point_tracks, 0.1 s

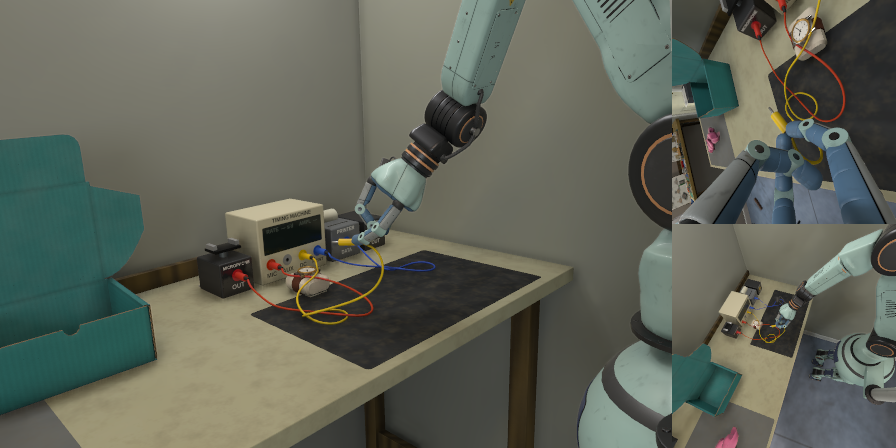R 36 22 928, -62 76 20, 77 64 -7, 15, tips 0 28 101, 11 5 145, -6 3 144. Base. Camera 391, -5 -97 -24
0: (401.7, 180.5, 0.903)
1: (348.2, 229.2, 0.929)
2: (364.0, 242.3, 0.926)
3: (0.000, 0.028, 0.101)
4: (0.011, 0.005, 0.145)
5: (-0.006, 0.003, 0.144)
base: (0.000, 0.000, 0.000)

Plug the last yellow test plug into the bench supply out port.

0: (418.5, 175.2, 0.929)
1: (369.9, 224.0, 0.966)
2: (378.7, 231.7, 0.963)
4: (0.001, 0.003, 0.141)
5: (0.004, 0.002, 0.139)
